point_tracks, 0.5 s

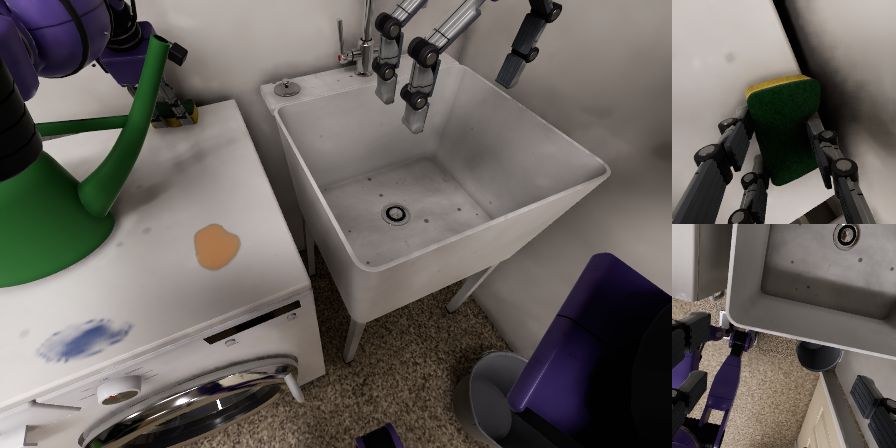R 127 -135 310, 0 59 81, 92 -32 24, 128. L -367 -257 641, -5 34 94, -19 -93 33, 45. Camera 704, 0 -59 -81
0: (506.6, -55.5, 0.213)
1: (393.1, 113.2, 0.293)
2: (506.2, 82.8, 0.328)
10: (138.5, 60.4, 0.529)
11: (170.0, 96.1, 0.652)
12: (170.1, 119.2, 0.631)

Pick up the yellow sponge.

0: (506.2, -55.5, 0.214)
1: (392.9, 113.1, 0.293)
2: (505.9, 82.7, 0.328)
10: (150.7, 27.3, 0.467)
11: (185.6, 79.1, 0.588)
12: (178.6, 101.0, 0.562)
